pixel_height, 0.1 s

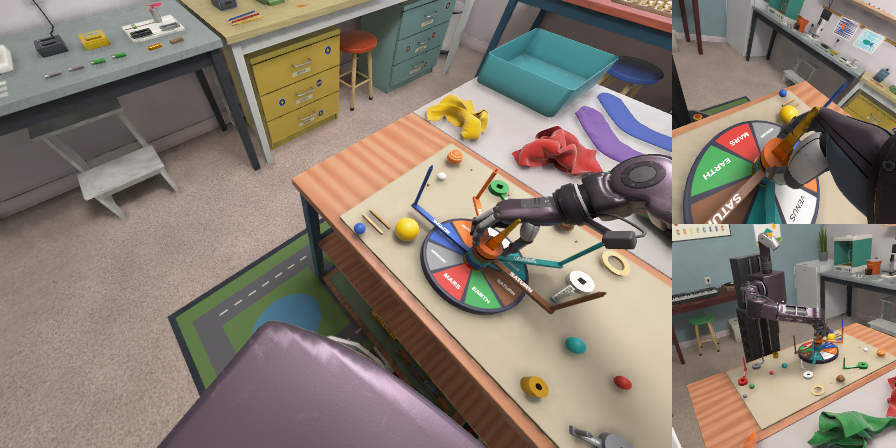R 289 418 217, -14 96 -24, -84 1 54, 37, tips 13 15 104, 20 64 105, 5 65 105, -9 36 47, -18 35 43. Base. Camera 515, 0 85 53, 100 0 0

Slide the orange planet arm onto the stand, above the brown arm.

R489245090500500500485t503533488i498481495m500482494r500500499l500500500 B500500500
